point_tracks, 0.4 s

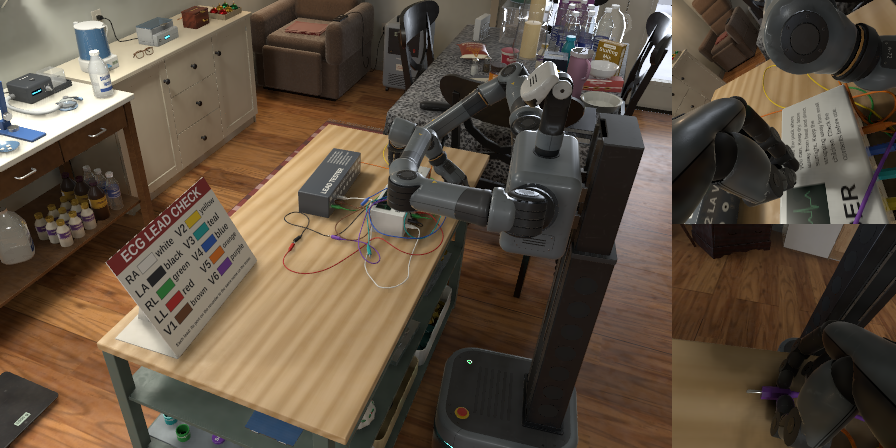R 427 -123 2153, 16 61 78, 70 49 -53, 0, tips 16 33 108, 25 54 109, 6 45 63, -14 43 56. L 217 -180 2018, 1 82 57, -1 57 -82, 0, tips 16 -41 122, 24 -52 125, 6 -51 125, -13 -51 121. Base. Camera 1129, 0 -82 -57
0: (454.3, 165.6, 2.060)
1: (452.2, 187.3, 2.158)
2: (456.7, 189.8, 2.148)
3: (0.016, 0.033, 0.108)
4: (0.025, 0.054, 0.109)
5: (0.006, 0.045, 0.063)
6: (-0.014, 0.043, 0.056)
10: (401.6, 136.8, 1.951)
11: (399.9, 170.7, 2.010)
12: (399.5, 167.8, 2.027)
13: (0.016, -0.041, 0.122)
14: (0.024, -0.052, 0.125)
15: (0.006, -0.051, 0.125)
16: (-0.013, -0.051, 0.121)
base: (0.000, 0.000, 0.000)

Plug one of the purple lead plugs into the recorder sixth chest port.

0: (454.4, 166.2, 2.061)
1: (452.3, 187.8, 2.160)
2: (456.8, 190.4, 2.149)
3: (0.018, 0.043, 0.104)
4: (0.024, 0.044, 0.103)
5: (0.006, 0.045, 0.064)
6: (-0.014, 0.043, 0.057)
10: (401.6, 136.8, 1.951)
11: (400.0, 170.7, 2.010)
12: (399.5, 167.8, 2.027)
13: (0.016, -0.044, 0.121)
14: (0.024, -0.050, 0.125)
15: (0.006, -0.050, 0.124)
